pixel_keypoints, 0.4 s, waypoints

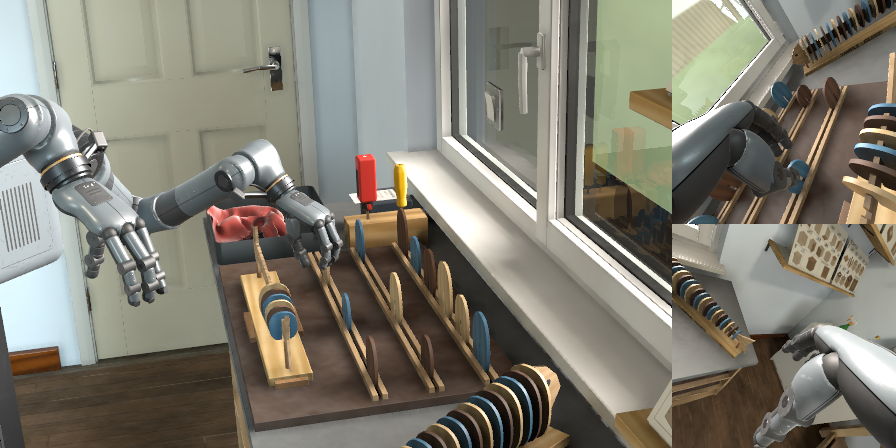R -276 70 1361, 5 94 34, 79 17 -58, 96, tips 17 -13 122, 29 106 123, 6 107 125, -18 107 121. L -40 69 2005, 15 95 28, -87 0 49, 26, tips 17 -26 124, 25 -69 124, 6 -68 124, -13 -40 66. Base. Camera 1727, -5 -94 -34

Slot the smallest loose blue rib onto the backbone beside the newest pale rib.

R275448500 L489479506487568506512563515t500500500i500500500m500500500r500501500 B500500500
